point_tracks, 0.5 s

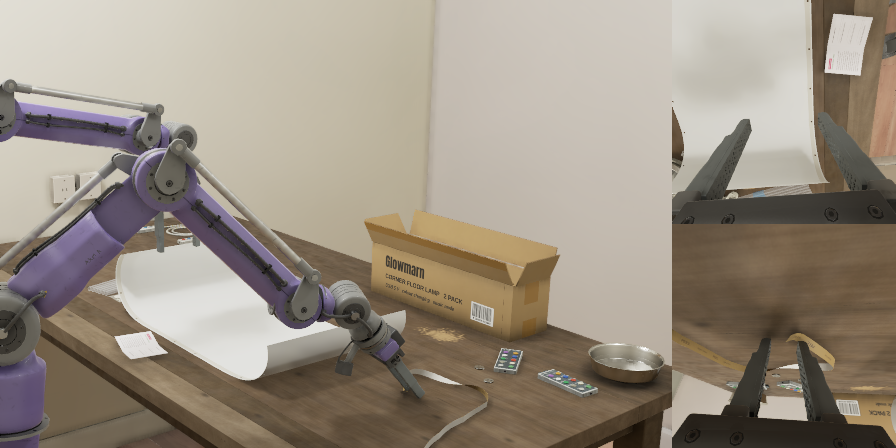R 145 312 1859, 52 70 48, -49 -22 85, 30. L -351 44 2173, -2 97 24, -78 13 -61, 79. Camera 768, 2 -97 -24
0: (379.7, 345.9, 1.800)
1: (418.5, 391.2, 1.837)
2: (403.9, 381.6, 1.880)
10: (176.6, 190.1, 2.145)
11: (157.8, 246.1, 2.143)
12: (196.9, 239.5, 2.204)

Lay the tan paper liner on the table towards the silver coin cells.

0: (379.9, 342.3, 1.799)
1: (418.6, 387.7, 1.836)
2: (404.0, 378.2, 1.878)
